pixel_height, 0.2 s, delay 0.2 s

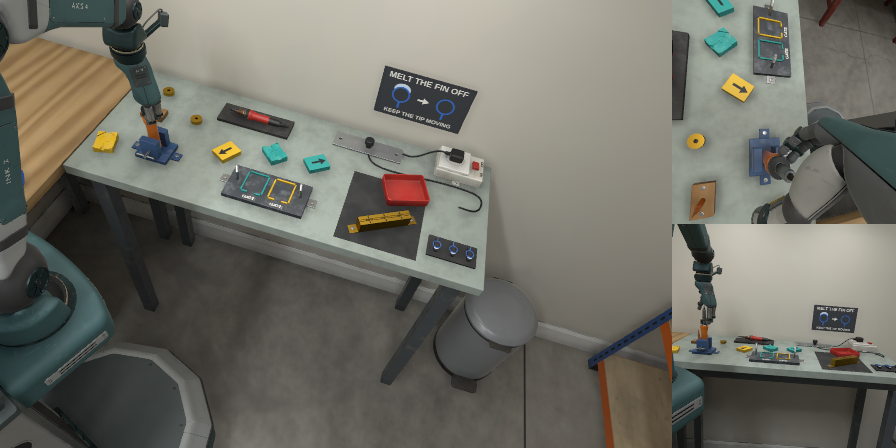R -332 701 841, -31 80 52, 42 60 -68, 67, tips 15 6 124, 24 88 125, 6 88 125. Base. Camera 860, 11 79 60, 99 -14 0

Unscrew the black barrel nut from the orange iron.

R145097159500542500489t500508500i500496500m500498500 B500500500
